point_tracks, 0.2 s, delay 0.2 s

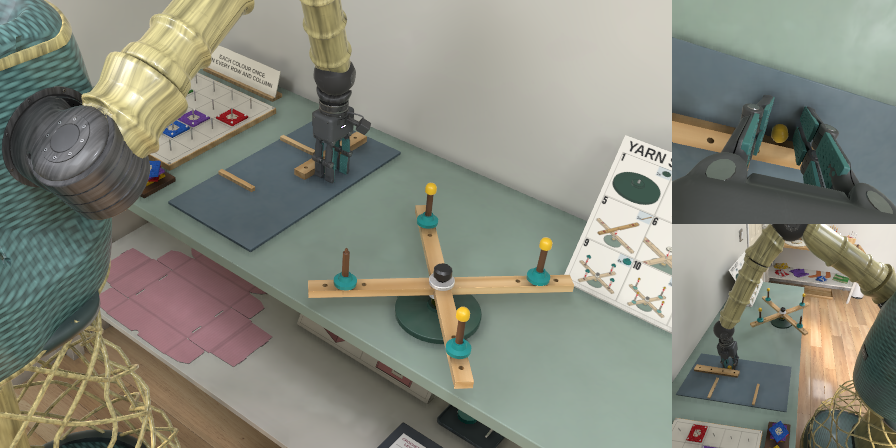R -9 -126 1968, -3 80 60, -66 44 -62, 38. Base. Camera 1109, 2 -80 -60
0: (332.5, 119.8, 1.896)
1: (339.5, 161.5, 1.986)
2: (322.6, 171.7, 1.950)
base: (0.000, 0.000, 0.000)

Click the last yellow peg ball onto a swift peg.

0: (332.5, 119.9, 1.897)
1: (334.3, 164.7, 1.975)
2: (328.1, 168.5, 1.962)
